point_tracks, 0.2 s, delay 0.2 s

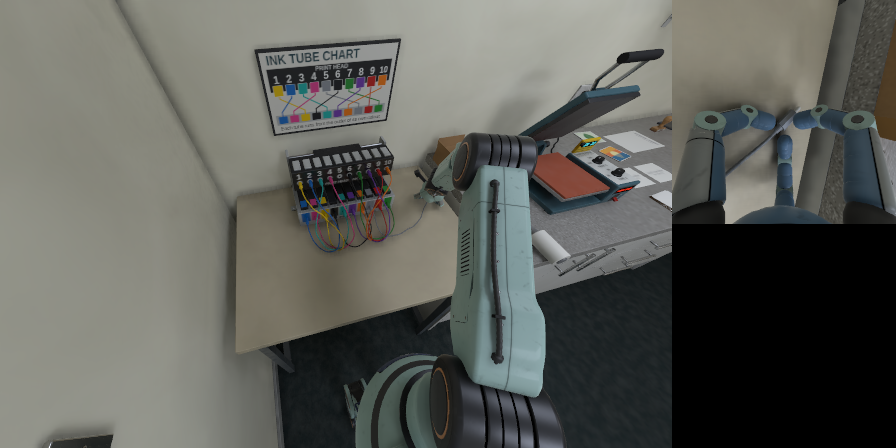R 400 -122 989, 26 6 96, 95 -17 -25, 23, tips 0 -19 132, 17 10 133, -17 11 132. Base. Head -14 52. Camera 1557, 0 -62 -78
0: (432.7, 188.9, 0.873)
1: (423.2, 195.4, 0.994)
2: (433.9, 193.4, 0.983)
3: (0.000, -0.019, 0.132)
4: (0.017, 0.010, 0.133)
5: (-0.017, 0.011, 0.132)
base: (0.000, 0.000, 0.000)
head: (-0.251, 0.899)

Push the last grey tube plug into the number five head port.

0: (432.5, 189.4, 0.876)
1: (424.2, 195.7, 0.995)
2: (432.6, 194.1, 0.987)
3: (0.000, -0.015, 0.133)
4: (0.012, 0.008, 0.133)
5: (-0.014, 0.008, 0.132)
